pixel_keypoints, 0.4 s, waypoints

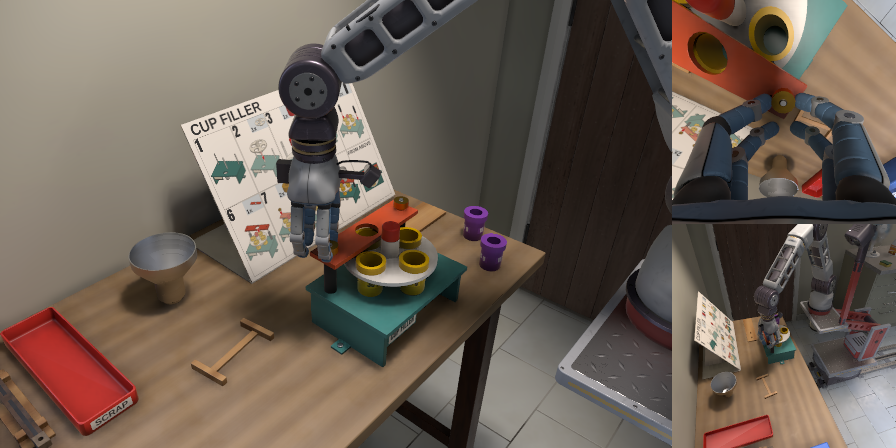R -28 30 863, 1 83 55, -17 54 -82, 23, tips 19 -20 147, 18 19 147, -18 15 146, -18 -14 146. Base. Camera 657, -1 -84 -55

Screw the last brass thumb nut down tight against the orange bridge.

R481420508487519496478530519t500534483i500458473m500462476r500537477 B500500500
